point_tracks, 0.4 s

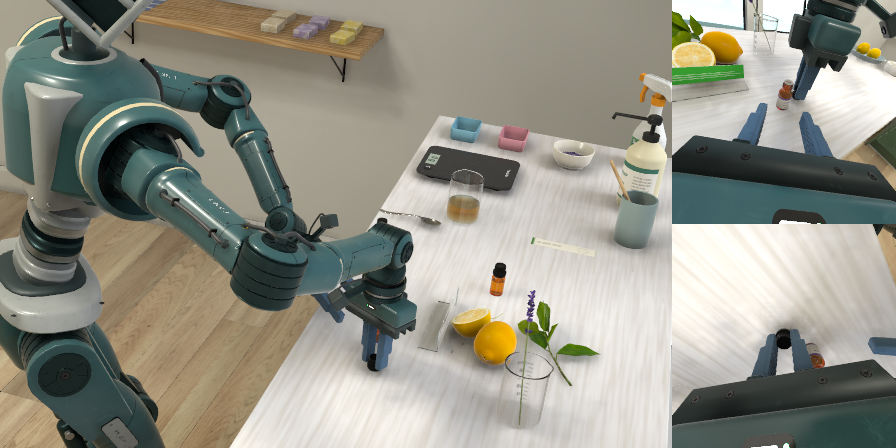R 63 216 1697, -8 88 47, -70 -38 61, 19. L 25 145 1777, 55 67 -50, -79 23 -57, 46. Camera 994, 8 -88 -46
0: (381.5, 293.5, 1.640)
1: (382.9, 362.0, 1.685)
2: (365.5, 350.8, 1.708)
10: (311.5, 260.2, 1.837)
11: (334.4, 314.0, 1.758)
12: (365.0, 303.2, 1.796)

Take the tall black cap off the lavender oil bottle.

0: (381.6, 295.2, 1.642)
1: (378.7, 360.8, 1.692)
2: (369.9, 355.1, 1.704)
10: (299.2, 243.2, 1.855)
11: (321.1, 295.7, 1.776)
12: (351.7, 285.5, 1.814)
